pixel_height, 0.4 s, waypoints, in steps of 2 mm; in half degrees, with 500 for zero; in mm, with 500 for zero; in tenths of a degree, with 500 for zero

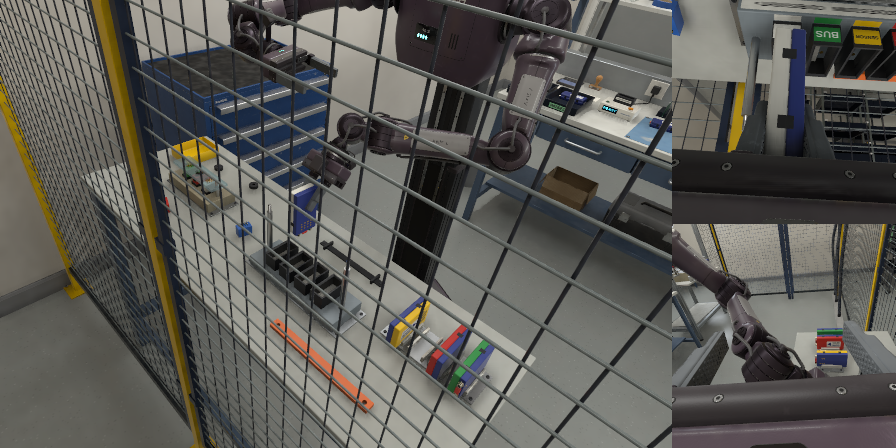R -9 365 977, 82 12 -55, -56 4 -83, 110. L -18 628 867, -47 74 -48, 70 -1 -71, 28. Base. Camera 1651, 6 62 78, 100 -9 0

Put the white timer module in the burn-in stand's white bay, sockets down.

R316078643 L284216504501498501488 B500500500
